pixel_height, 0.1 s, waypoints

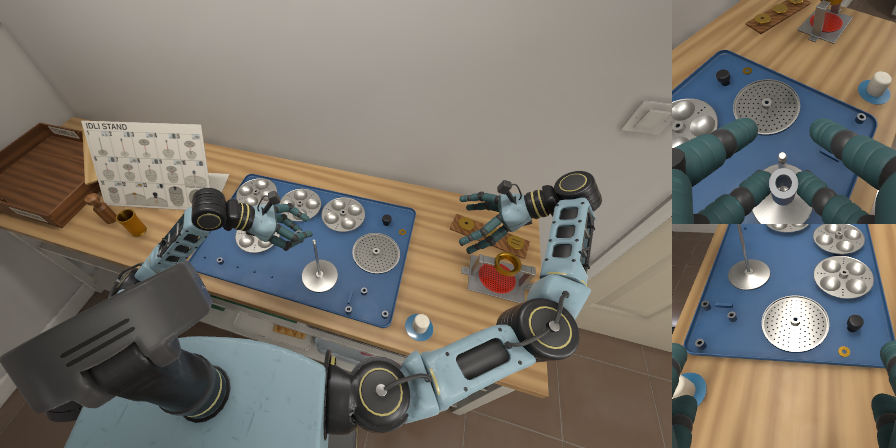R 297 637 469, -74 65 17, 23 0 97, 112, tips 19 -66 131, 19 66 131, -19 66 131, -19 -66 131. L -108 636 458, 78 61 17, 22 0 -98, 30, tips 19 23 131, 19 -24 131, -19 -14 130, -19 13 130. Base. Camera 892, -3 80 60, 100 4 0

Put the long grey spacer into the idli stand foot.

R467222256500500500500i500500500m500500500 L301229257500500500499i500500500m500517492r500483493 B500500500
